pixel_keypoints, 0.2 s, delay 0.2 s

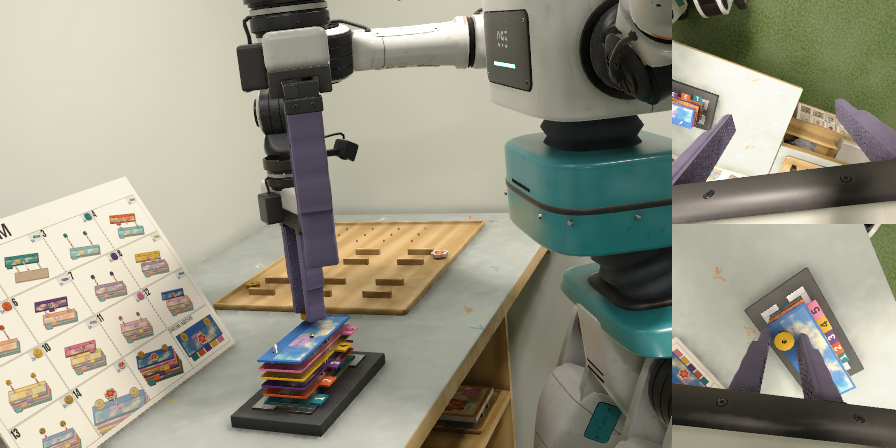R -35 108 1126, 11 97 23, 41 17 -89, 34. L -17 5 726, 11 97 23, 8 22 -97, 128. Base. Camera 462, -11 -97 -23

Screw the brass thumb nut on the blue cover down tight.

R461491500475616495469631505 B500500500
